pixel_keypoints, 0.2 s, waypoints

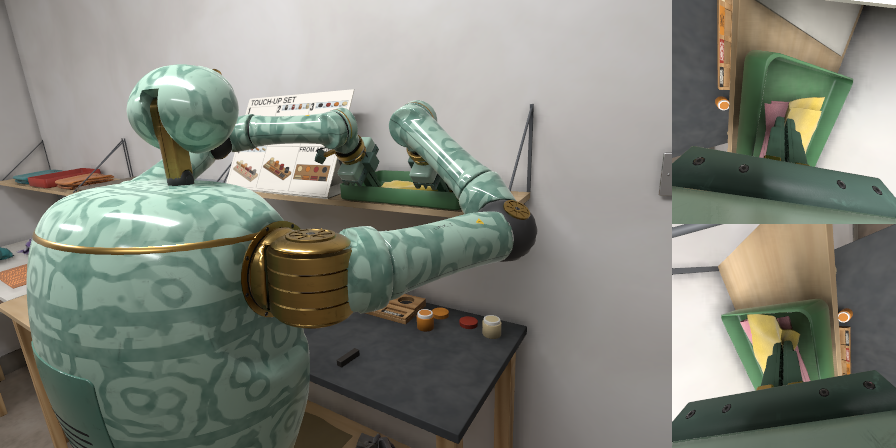R 243 -78 991, 46 54 70, -41 83 -37, 2. L 97 -95 1104, 46 53 71, 40 -84 37, 2. Base. Camera 613, -9 -95 -28

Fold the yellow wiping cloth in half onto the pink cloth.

R590393500609442499606449501 L517395500539437499537445502
